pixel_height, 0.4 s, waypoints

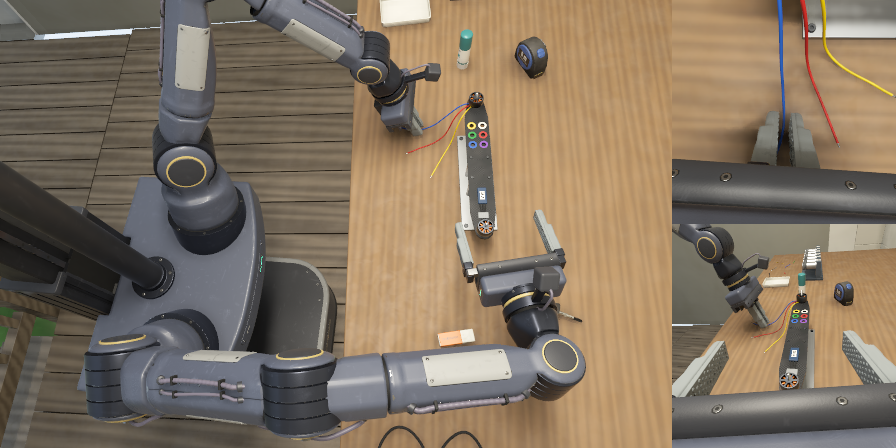R 155 731 289, -12 23 97, 99 0 12, 110. L 51 897 586, 37 93 -5, -14 0 -99, 10. Camera 913, -12 92 38, 99 13 0

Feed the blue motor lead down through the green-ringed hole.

L415126015500501500500
